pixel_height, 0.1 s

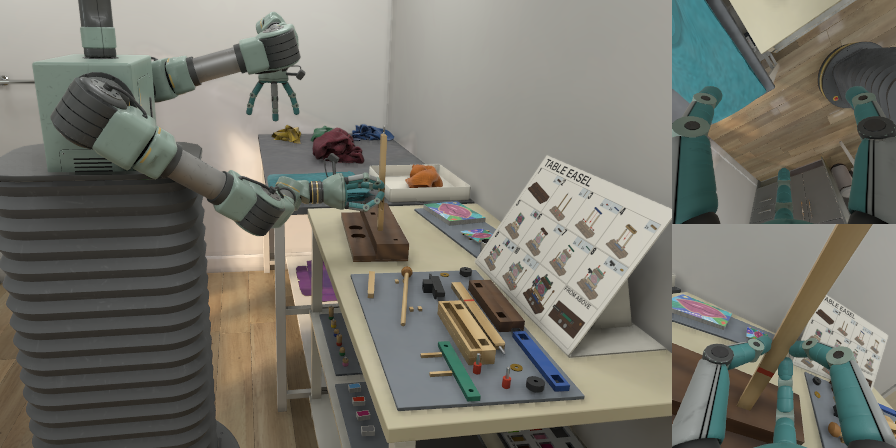R 120 407 1437, 99 -3 12, 12 2 -99, 18, tips 0 -24 146, 12 8 144, -11 8 143. L -182 257 1731, 0 100 0, 16 0 -99, 142, tips 0 82 147, 71 -41 147, -71 -41 147. Base. Camera 571, 1 33 94, 100 -2 0

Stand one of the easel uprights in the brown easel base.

R378191157500500501485t500520491i502489498m499487497 L273112313 B500500500
